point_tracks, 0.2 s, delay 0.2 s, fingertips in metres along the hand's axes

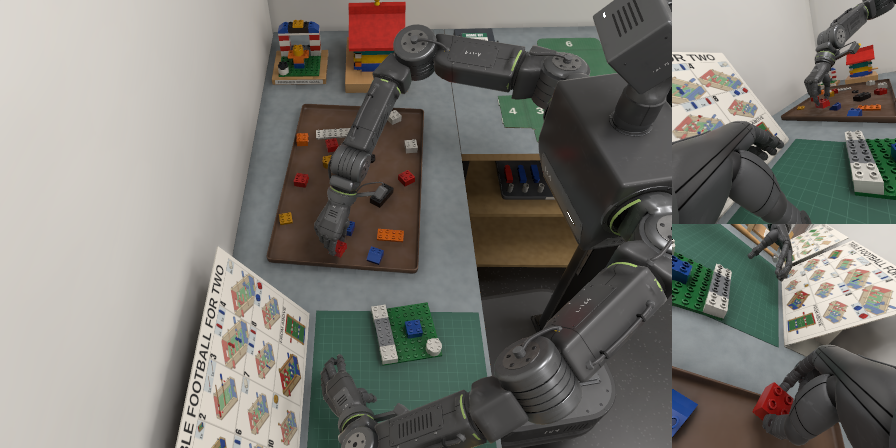R 3 50 1260, 4 60 80, -48 71 -51, 15, tips 13 20 104, 13 58 105, 6 37 58, -8 34 52, -17 33 47. L 37 301 1063, 24 5 97, 68 71 -21, 81, tips 13 10 103, 18 -89 104, 3 -90 105, -11 -90 102, -24 -88 86. Base. Camera 1093, -5 -61 -79
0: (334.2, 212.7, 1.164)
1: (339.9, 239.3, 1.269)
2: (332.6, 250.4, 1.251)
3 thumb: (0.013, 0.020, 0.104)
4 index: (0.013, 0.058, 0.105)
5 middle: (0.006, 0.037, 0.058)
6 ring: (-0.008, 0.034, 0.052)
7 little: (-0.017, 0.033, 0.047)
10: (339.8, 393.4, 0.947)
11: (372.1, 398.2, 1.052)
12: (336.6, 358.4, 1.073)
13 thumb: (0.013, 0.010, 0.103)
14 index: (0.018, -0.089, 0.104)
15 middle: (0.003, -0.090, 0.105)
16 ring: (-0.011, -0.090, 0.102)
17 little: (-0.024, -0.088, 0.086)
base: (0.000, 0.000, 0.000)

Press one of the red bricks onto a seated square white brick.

0: (351.8, 241.3, 1.104)
1: (356.2, 270.3, 1.203)
2: (349.4, 275.8, 1.196)
3 thumb: (0.016, 0.050, 0.093)
4 index: (0.017, 0.029, 0.093)
5 middle: (0.006, 0.037, 0.055)
6 ring: (-0.008, 0.034, 0.049)
7 little: (-0.018, 0.033, 0.044)
10: (339.9, 393.4, 0.947)
11: (372.2, 398.2, 1.053)
12: (336.7, 358.5, 1.073)
